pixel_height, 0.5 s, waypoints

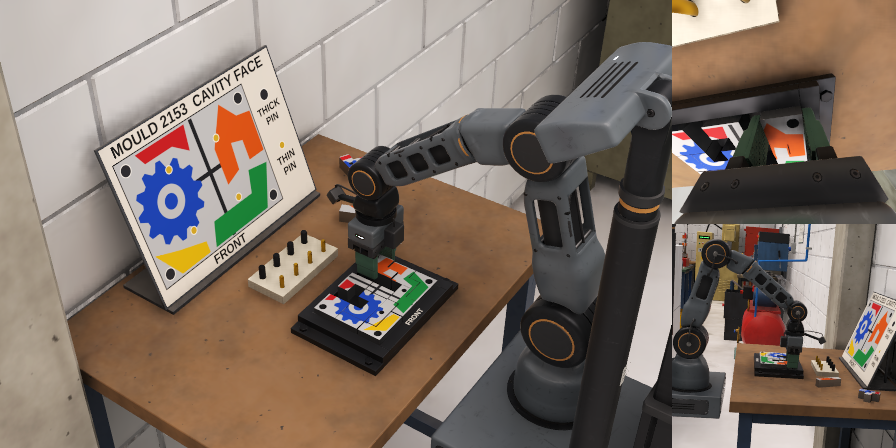R 47 1124 1332, 1 100 -1, 59 0 81, 43. Base. Camera 1165, -1 62 79, 100 2 0

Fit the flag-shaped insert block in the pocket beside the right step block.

R375261040500500500515 B500500500
